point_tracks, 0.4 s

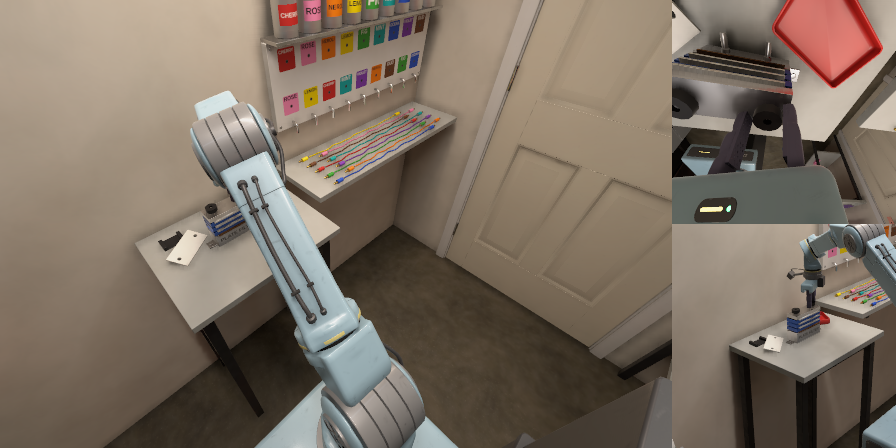R -254 -98 841, 0 72 69, 39 -64 66, 38. Base. Camera 635, 0 -72 -69
0: (232.3, 148.5, 0.758)
1: (236.2, 193.5, 0.822)
2: (248.6, 181.6, 0.860)
base: (0.000, 0.000, 0.000)

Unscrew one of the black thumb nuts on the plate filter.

0: (235.2, 150.9, 0.749)
1: (234.2, 191.7, 0.827)
2: (256.0, 188.3, 0.838)
